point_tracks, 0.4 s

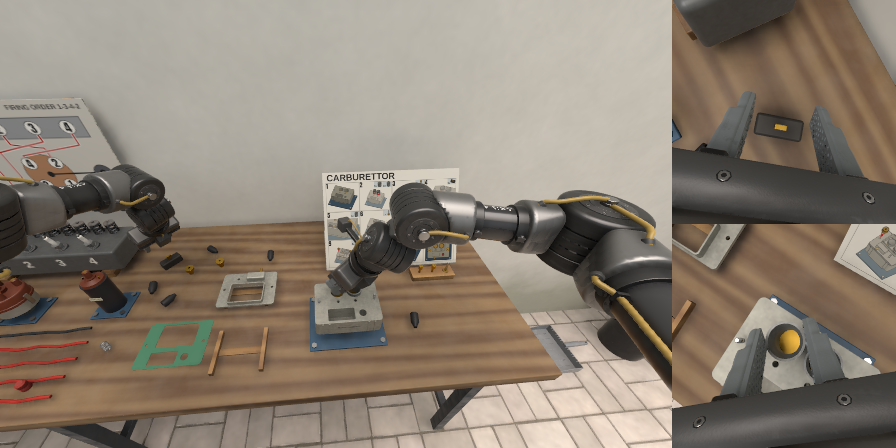R 2 127 604, -41 42 81, 65 -48 58, 34. L -540 57 768, -48 41 78, 58 -52 63, 50. Base. Camera 1475, 0 -77 -63
0: (361.0, 261.6, 0.507)
1: (328.5, 283.5, 0.588)
2: (343.2, 269.8, 0.620)
10: (153.2, 225.7, 0.675)
11: (167.7, 235.4, 0.790)
12: (144.2, 248.4, 0.746)
base: (0.000, 0.000, 0.000)

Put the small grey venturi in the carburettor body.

0: (360.8, 263.7, 0.510)
1: (329.9, 283.9, 0.594)
2: (341.8, 272.7, 0.620)
10: (153.4, 225.6, 0.675)
11: (167.8, 235.3, 0.790)
12: (144.2, 248.4, 0.746)
